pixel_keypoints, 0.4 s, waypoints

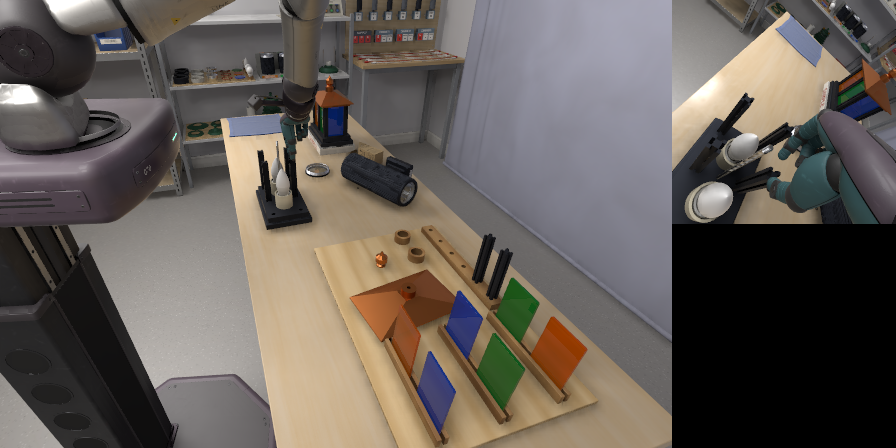R -123 -196 1012, 1 82 57, -29 -55 79, 12, tips 15 28 124, 15 66 126, 6 43 73, -10 39 64, -21 39 58. Base. Camera 578, 1 -83 -56

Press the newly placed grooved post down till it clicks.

R451327515455394516452389509t500501500i499500500m500501501r500501501l500500500 B500500500
